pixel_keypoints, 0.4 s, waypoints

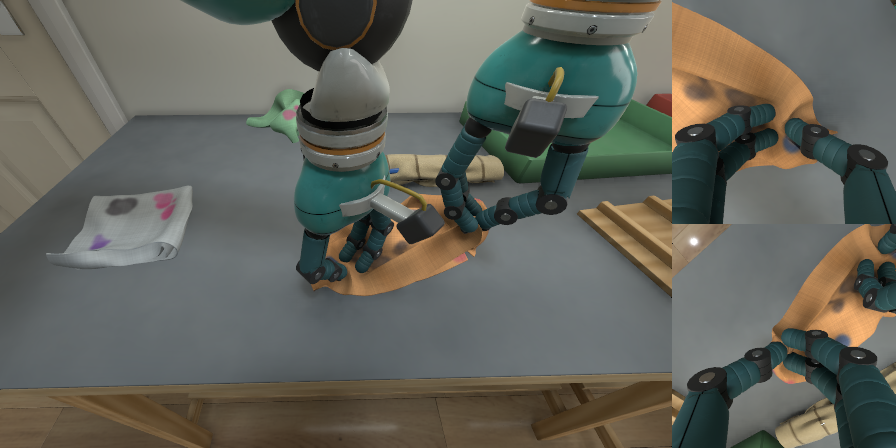R 138 -8 266, -1 71 71, -87 -35 34, 0, tips 0 -6 142, 12 6 145, -12 6 145. L 10 46 307, 4 68 73, -72 52 -45, 6, tips 0 9 142, 12 -15 145, -12 -12 145. Base. Head 0 45. Camera 265, 0 -71 -71

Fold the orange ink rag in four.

R711286499t500513493i500488494m500488494 L505429491496573488518547499t500506504i500499502m500496502 B500500500
